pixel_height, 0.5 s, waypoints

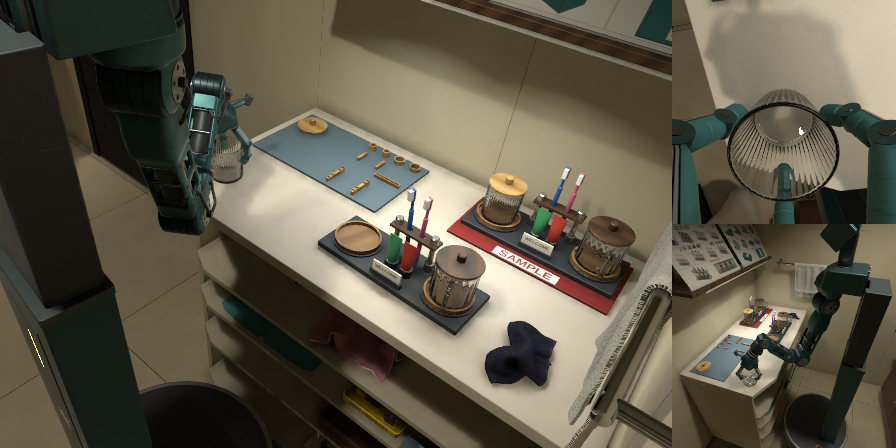R -211 761 1170, 11 99 11, 22 8 -97, 77, tips 0 -47 152, 40 23 152, -41 24 152. Base. Camera 821, 5 63 77, 100 -8 0

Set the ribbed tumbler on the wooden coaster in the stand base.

R229149083500501500485t500519496i478488494m522487495 B500500500
